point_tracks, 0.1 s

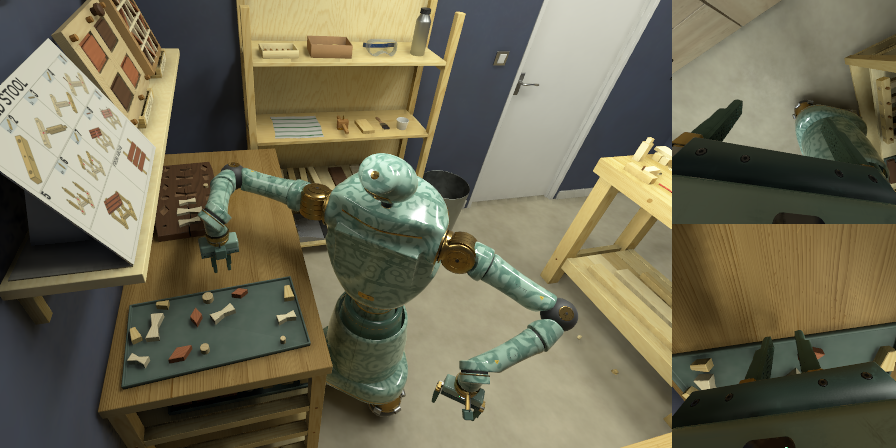R -364 138 1240, -9 76 64, 93 -17 33, 31. L 362 564 1193, -8 76 64, -90 -33 28, 110. Base. Camera 1869, 8 -76 -64
0: (217.0, 238.4, 1.163)
1: (213.0, 267.7, 1.232)
2: (229.2, 264.4, 1.249)
10: (464.0, 387.0, 1.116)
11: (432.1, 396.5, 1.211)
12: (473.8, 416.0, 1.174)
base: (0.000, 0.000, 0.000)

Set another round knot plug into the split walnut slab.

0: (224.3, 248.1, 1.134)
1: (219.9, 277.7, 1.202)
2: (236.4, 274.3, 1.218)
10: (464.0, 387.0, 1.116)
11: (432.1, 396.5, 1.211)
12: (473.8, 416.1, 1.174)
